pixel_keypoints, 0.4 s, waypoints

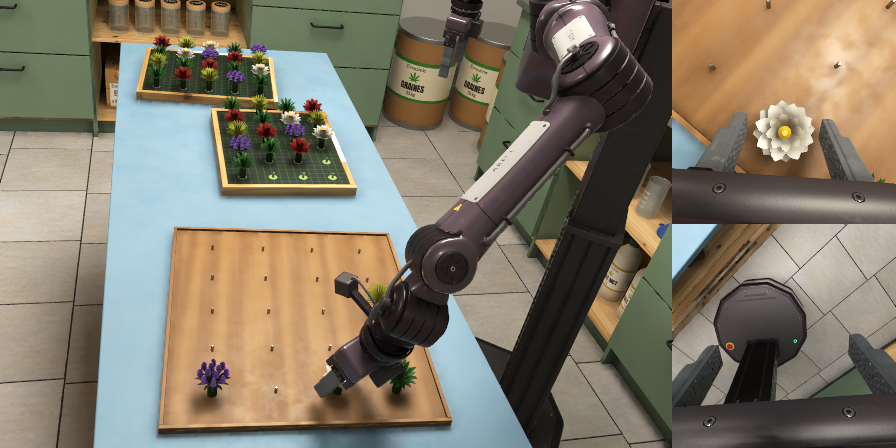R 269 -372 1593, -14 81 57, 42 -48 77, 110. L 7 218 982, -42 52 74, 70 -33 63, 62. Base. Camera 780, 14 -81 -57

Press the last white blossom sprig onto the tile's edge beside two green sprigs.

R626185500 L543676501516713491491737510 B500500500
